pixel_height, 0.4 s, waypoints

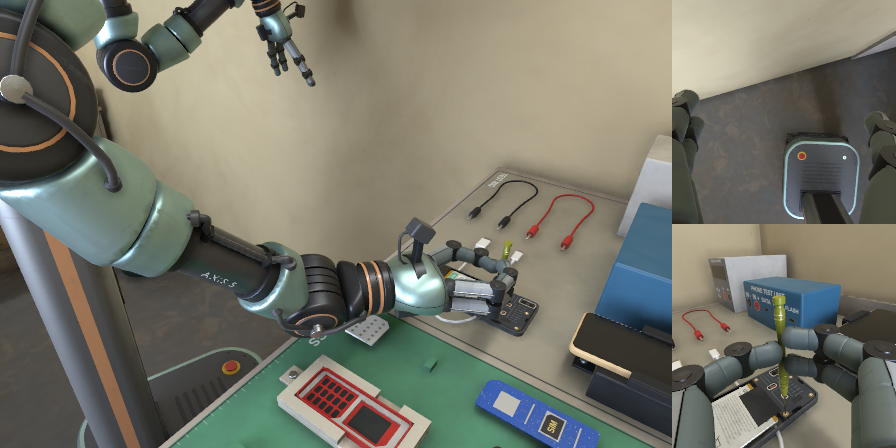R 201 318 429, 97 1 23, 23 -1 -97, 0, tips 0 -10 130, 12 6 131, -12 7 131. L -98 238 1097, 31 93 20, 54 0 -84, 126, tips 0 75 145, 12 -74 147, -12 -74 147. Base. Camera 398, 0 51 86, 100 0 0

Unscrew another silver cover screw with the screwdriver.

R501270077500458500500t500516491i500482485m500480482 L294073161500500500500 B500500500
